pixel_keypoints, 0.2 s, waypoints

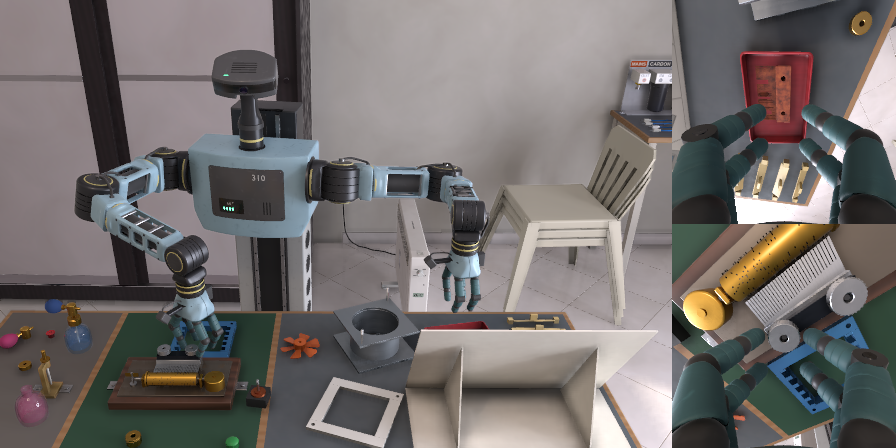R -304 261 1383, 0 90 44, -82 -25 51, 33, tips 19 -24 131, 19 25 131, -19 24 131, -19 -24 131. L 286 178 1464, 0 89 45, -19 -44 88, 31, tips 19 23 131, 19 -24 131, -19 -23 131, -19 23 131. Base. Camera 1733, 0 -89 -45

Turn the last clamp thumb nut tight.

R351606502370674513343676492t500499499i500500500m500500500r500500500 L626546500618605498624621502t500500500i500500500m500499500r500499500 B500500500
